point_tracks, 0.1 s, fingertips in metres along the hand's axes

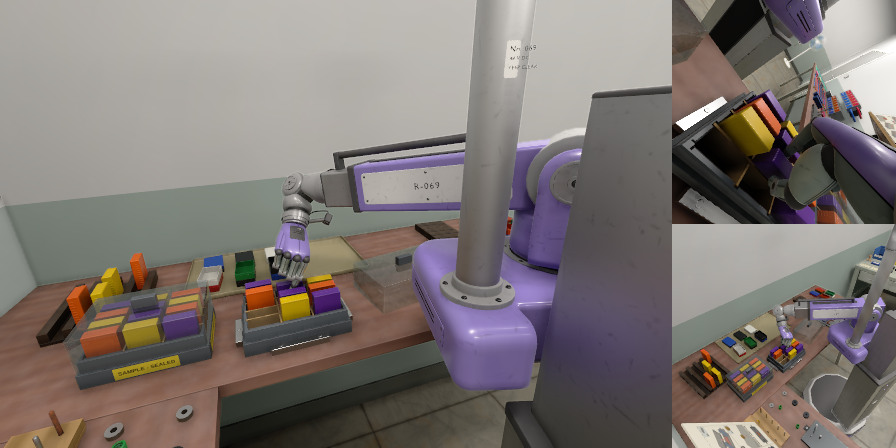R -102 137 711, -28 94 18, 26 26 -93, 5, tips 15 29 122, 16 66 123, 7 32 70, -7 29 65, -17 31 57. Base. Camera 441, -5 -94 -33
0: (303.6, 233.9, 0.689)
1: (288.9, 281.4, 0.722)
2: (290.3, 286.3, 0.699)
3 thumb: (0.015, 0.029, 0.122)
4 index: (0.016, 0.066, 0.123)
5 middle: (0.007, 0.032, 0.070)
6 ring: (-0.007, 0.029, 0.065)
7 little: (-0.017, 0.031, 0.057)
base: (0.000, 0.000, 0.000)

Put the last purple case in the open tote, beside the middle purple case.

0: (303.1, 233.5, 0.691)
1: (288.3, 280.5, 0.727)
2: (290.0, 286.4, 0.698)
3 thumb: (0.015, 0.026, 0.122)
4 index: (0.016, 0.070, 0.123)
5 middle: (0.007, 0.032, 0.071)
6 ring: (-0.008, 0.029, 0.064)
7 little: (-0.017, 0.031, 0.058)
